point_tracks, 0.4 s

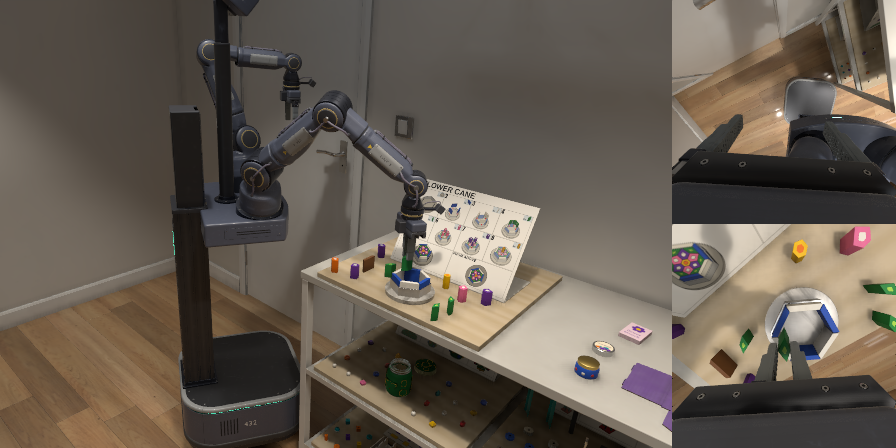R 218 92 1577, -5 93 36, 31 36 -88, 17. L -180 -421 2109, -4 93 36, 31 36 -88, 110. Base. Camera 776, 4 -93 -36
0: (410.8, 216.3, 1.534)
1: (404.4, 251.0, 1.593)
2: (409.6, 256.0, 1.561)
10: (290.7, 88.4, 2.066)
11: (294.4, 121.8, 2.052)
12: (286.7, 116.0, 2.166)
base: (0.000, 0.000, 0.000)

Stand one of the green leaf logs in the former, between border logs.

0: (410.9, 228.6, 1.540)
1: (403.9, 261.9, 1.603)
2: (408.4, 266.9, 1.574)
10: (290.7, 88.4, 2.065)
11: (294.5, 121.8, 2.052)
12: (286.8, 116.0, 2.166)
